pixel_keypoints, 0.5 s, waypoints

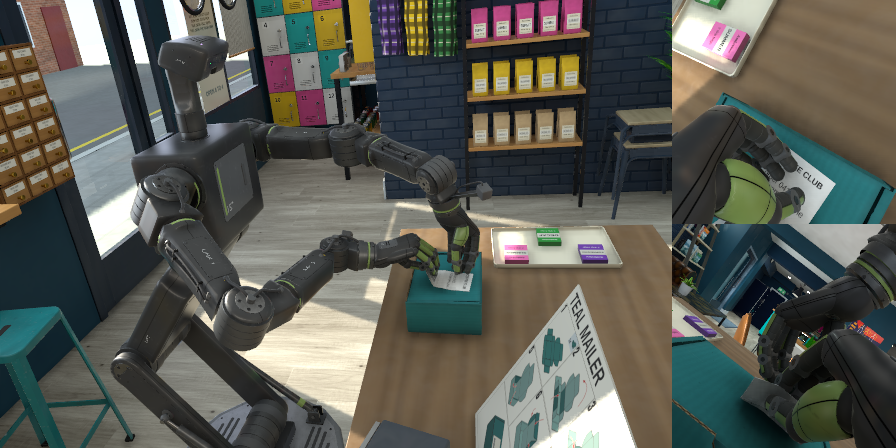R 212 98 1210, 77 58 28, 64 -71 -28, 0, tips 21 46 122, 21 55 125, 4 51 123, -11 49 120, -27 52 110. L 274 96 1179, -7 99 7, -70 0 -72, 14, tips 15 -32 124, 21 -61 125, 4 -62 126, -13 -62 122, -28 -65 110. Base. Camera 1523, -12 -91 -40

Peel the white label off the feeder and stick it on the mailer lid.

R554518500590568500596559500t495511495i498488495m501499499r500500500l500500500 L630499502619581507627579501t500500500i500500500m500500500r500500500l500500500 B500500500
